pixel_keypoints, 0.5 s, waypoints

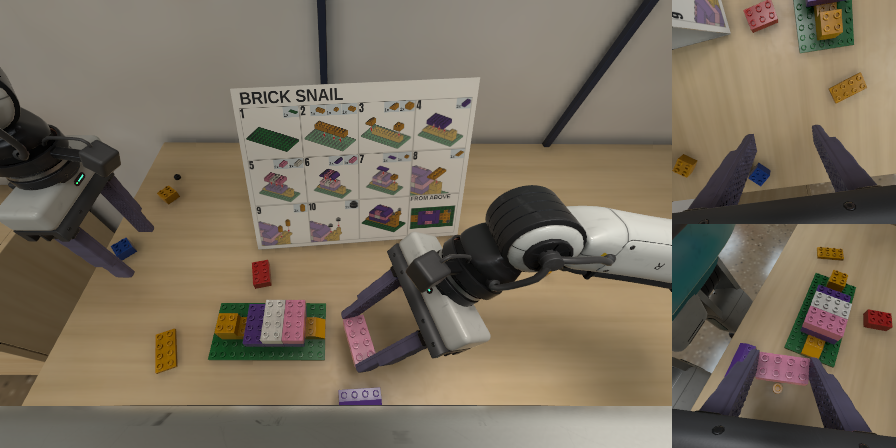R 33 160 410, -55 60 58, -25 -78 57, 62. L -320 36 457, 0 58 81, 0 81 -58, 71. Base. Head 0 54. Camera 522, 0 -58 -81

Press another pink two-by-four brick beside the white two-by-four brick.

R468579464423667496428592486 L243458501285572501309498501 B500500500
